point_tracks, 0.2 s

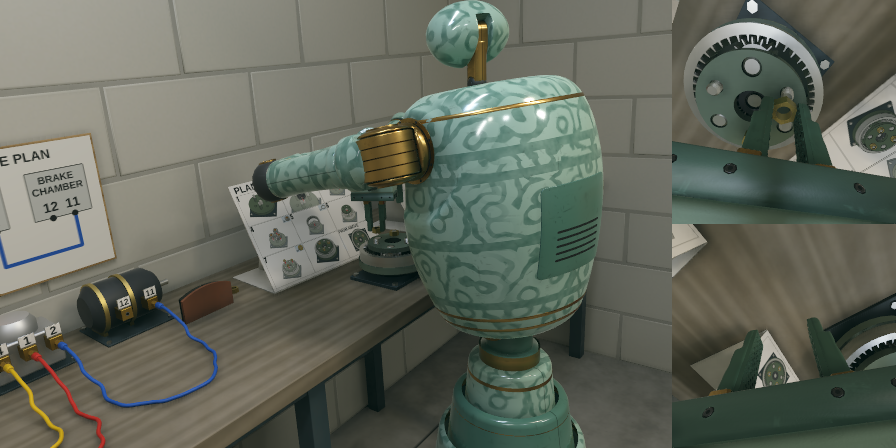R 204 -70 1645, 9 96 28, 50 20 -84, 46. L 104 6 1443, 9 95 29, -94 -1 34, 22. Base. Camera 557, -9 -96 -28
0: (401.9, 158.8, 1.611)
1: (397.7, 197.4, 1.673)
2: (411.2, 201.0, 1.617)
10: (372.1, 179.8, 1.408)
11: (367.8, 225.1, 1.450)
12: (383.3, 225.3, 1.436)
base: (0.000, 0.000, 0.000)

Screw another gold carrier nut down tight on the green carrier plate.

0: (401.8, 158.8, 1.611)
1: (397.7, 197.4, 1.672)
2: (411.1, 201.0, 1.617)
10: (371.3, 185.6, 1.411)
11: (370.6, 230.7, 1.449)
12: (378.1, 230.9, 1.442)
